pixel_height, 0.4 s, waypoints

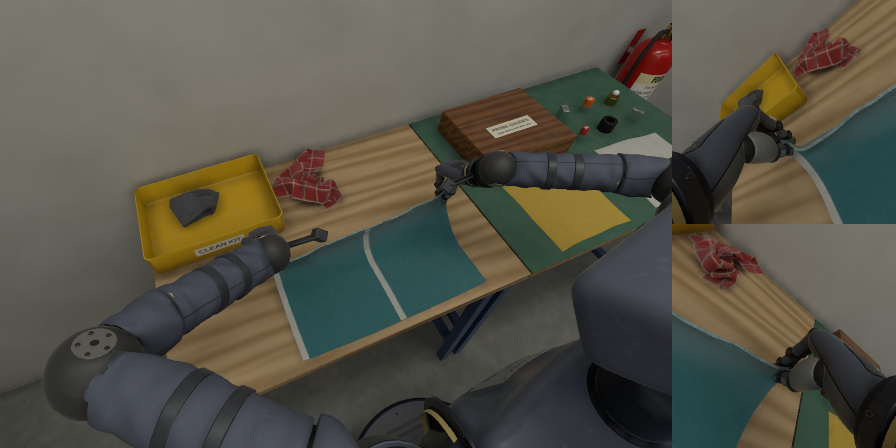R 264 759 643, -1 100 2, -40 -3 91, 0, tips 14 36 126, 24 48 125, 6 49 126, -10 43 56, -22 42 51. L -155 760 455, -2 100 2, 39 3 -92, 0, tips 14 -41 126, 26 -52 126, 3 -49 126, -10 -43 56, -22 -42 51. Base. Camera 875, -1 81 59, 100 1 0

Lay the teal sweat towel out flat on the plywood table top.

R425198040501500500500t502521493i498492497m500493496r500500500l501500501 L271256040501500500500t502480493i496509497m501510495r500501500l501501501 B500500500
